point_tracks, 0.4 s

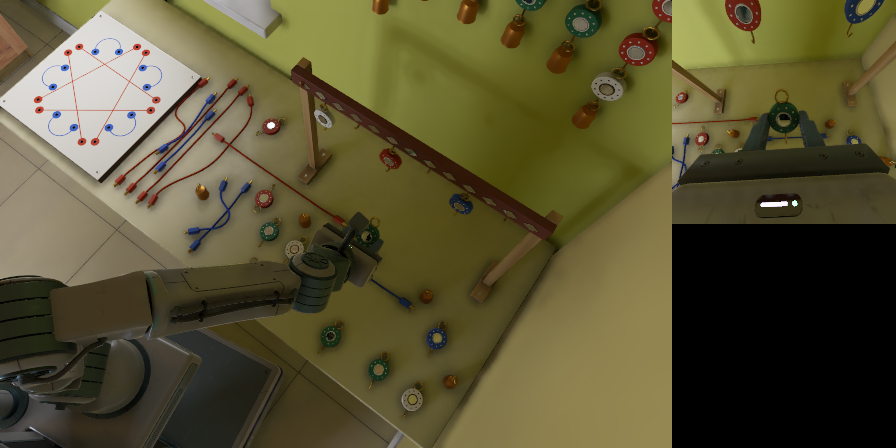R 53 26 933, 42 -26 87, 82 53 -23, 41. Base. Camera 1131, -1 -36 -93
0: (337.2, 258.7, 0.829)
1: (350.7, 228.4, 0.940)
2: (378.5, 246.4, 0.926)
base: (0.000, 0.000, 0.000)

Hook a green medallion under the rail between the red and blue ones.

0: (360.9, 250.0, 0.803)
1: (382.4, 202.5, 0.890)
2: (409.9, 220.6, 0.877)
